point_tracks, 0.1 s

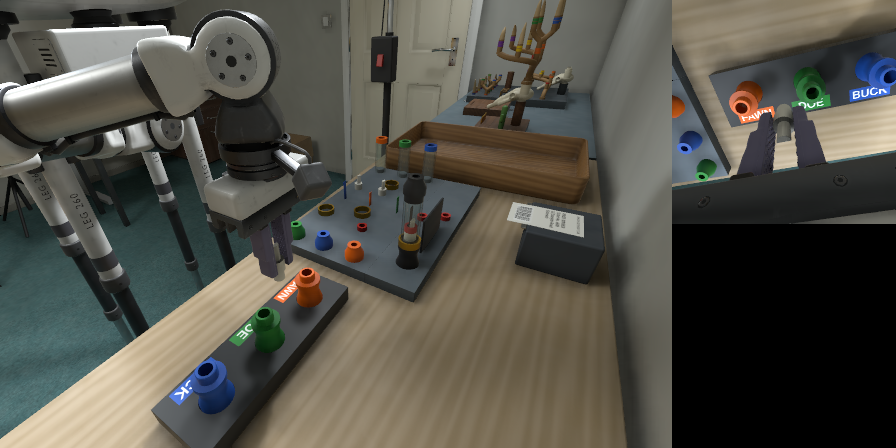R -74 44 393, 4 84 54, -53 48 -70, 19. Camera 387, -4 -84 -54
0: (259.1, 168.3, 0.328)
1: (285.4, 250.6, 0.406)
2: (264.7, 267.9, 0.379)

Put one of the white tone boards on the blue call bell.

0: (216.5, 192.4, 0.292)
1: (252.7, 279.0, 0.369)
2: (230.4, 297.5, 0.345)
